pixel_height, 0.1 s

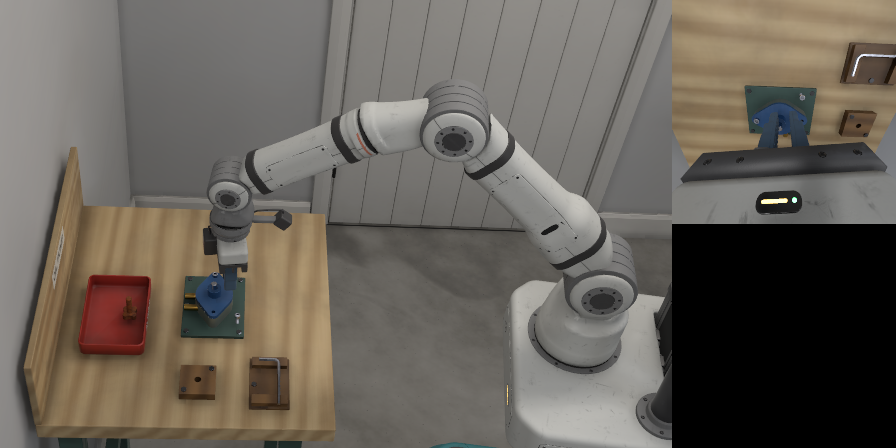R -64 1338 1205, 0 100 0, 17 0 -99, 15. Camera 1427, 6 70 71, 100 -9 0

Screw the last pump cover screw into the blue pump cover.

R230280089500454500500
